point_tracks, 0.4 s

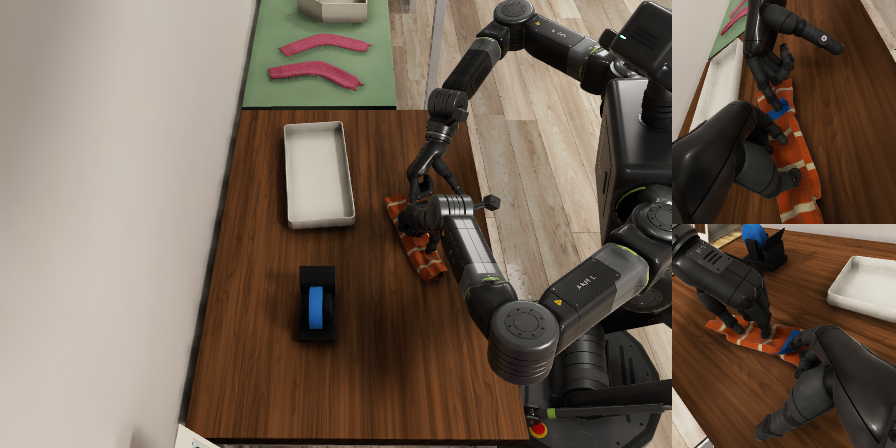R 225 -47 1453, 35 93 14, -92 37 -14, 71, tips 15 -12 123, 15 106 123, 6 43 75, -10 40 66, -21 39 60. L 188 36 1391, 1 67 74, 34 69 -64, 20, tips 15 -22 124, 15 -71 125, 7 -44 74, -9 -40 66, -21 -39 59. Base. Camera 1078, -1 -68 -74
0: (417.9, 151.4, 1.437)
1: (454.0, 194.5, 1.459)
2: (417.4, 209.4, 1.447)
3: (0.015, -0.012, 0.123)
4: (0.015, 0.106, 0.123)
5: (0.006, 0.043, 0.075)
6: (-0.010, 0.040, 0.066)
7: (-0.021, 0.039, 0.060)
10: (428.1, 200.5, 1.302)
11: (426.8, 246.4, 1.378)
12: (418.8, 233.0, 1.404)
13: (0.015, -0.022, 0.124)
14: (0.015, -0.071, 0.125)
15: (0.007, -0.044, 0.074)
16: (-0.009, -0.040, 0.066)
17: (-0.021, -0.039, 0.059)
base: (0.000, 0.000, 0.000)

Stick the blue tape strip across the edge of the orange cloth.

0: (420.3, 152.3, 1.441)
1: (456.4, 195.2, 1.464)
2: (419.8, 210.1, 1.451)
4: (0.015, 0.105, 0.123)
6: (-0.011, 0.040, 0.066)
10: (428.0, 200.7, 1.303)
11: (426.7, 246.7, 1.379)
12: (418.7, 233.2, 1.405)
14: (0.015, -0.072, 0.125)
15: (0.007, -0.044, 0.073)
16: (-0.009, -0.040, 0.065)
